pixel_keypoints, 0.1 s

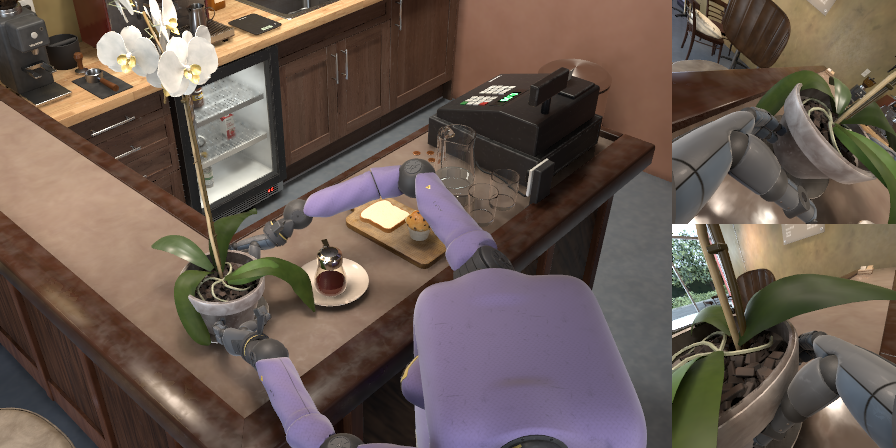R -229 122 1813, -26 95 -15, -92 -20 35, 83, tips 15 -10 104, 26 92 106, 7 92 106. L -199 213 1671, 16 -28 95, 95 -22 -22, 83, tips 17 11 104, 26 -91 107, 7 -91 107. Camera 1237, -2 -81 -59

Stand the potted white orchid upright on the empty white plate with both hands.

R415504500414581504391572496t509524505i500464499m500500500 L394685496433643495389654496t500500500i500504501m500499500
